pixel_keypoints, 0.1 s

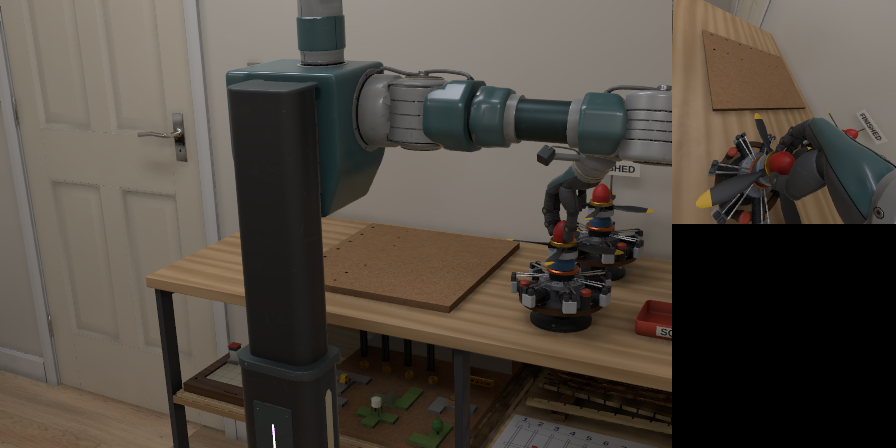R 421 13 1595, 3 96 29, -25 -28 93, 29, tips 16 23 124, 24 66 125, 6 70 125, -10 41 58, -22 41 53. Base. Camera 695, -5 -95 -30

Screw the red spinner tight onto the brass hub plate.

R727416500727513505723505497t497515496i498492497m500491497r500500499l500501498 B500500500
